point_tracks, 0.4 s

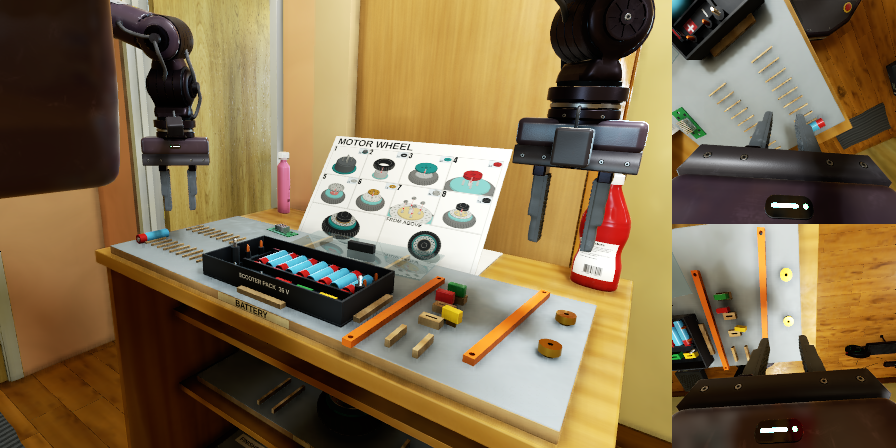R 244 11 455, -3 96 27, 81 18 -56, 40. L -290 -39 784, -3 97 26, -97 4 -26, 31. Base. Camera 280, 3 -96 -26
0: (580.9, 119.3, 0.423)
1: (530.5, 228.0, 0.472)
2: (592.1, 238.9, 0.439)
10: (174.9, 136.8, 0.753)
11: (165.0, 202.7, 0.778)
12: (193.9, 201.9, 0.791)
base: (0.000, 0.000, 0.000)

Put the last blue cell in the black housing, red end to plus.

0: (580.7, 119.3, 0.423)
1: (530.3, 228.1, 0.472)
2: (591.9, 239.0, 0.438)
10: (150.1, 139.3, 0.782)
11: (146.1, 200.7, 0.824)
12: (165.2, 203.9, 0.803)
